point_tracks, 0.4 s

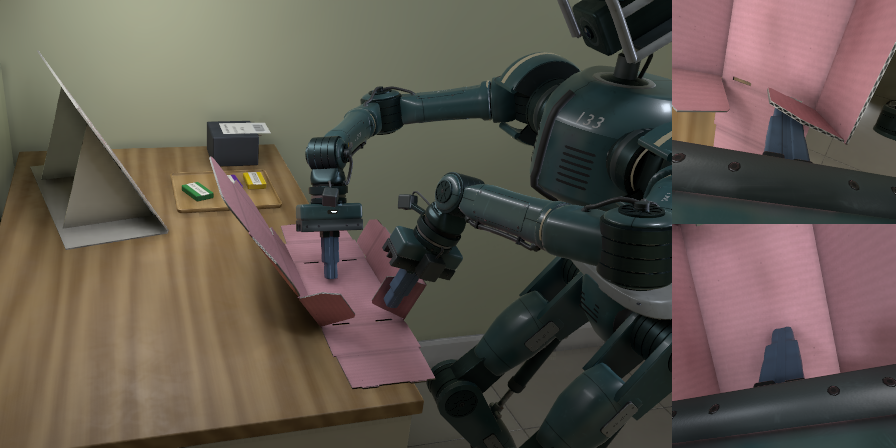R -9 85 1301, 3 100 3, -96 4 -27, 0. L 92 119 1175, -44 77 45, 86 23 45, 0. Base. Camera 1464, 7 -90 -44
0: (327.7, 203.2, 1.297)
1: (335.2, 270.6, 1.304)
2: (324.3, 271.2, 1.298)
10: (429.9, 240.4, 1.120)
11: (397.4, 298.7, 1.179)
12: (387.1, 296.3, 1.170)
base: (0.000, 0.000, 0.000)

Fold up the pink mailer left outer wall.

0: (327.0, 210.0, 1.305)
1: (335.0, 276.8, 1.313)
2: (324.2, 277.6, 1.308)
10: (476.3, 268.4, 1.071)
11: (436.6, 327.1, 1.128)
12: (425.6, 321.8, 1.123)
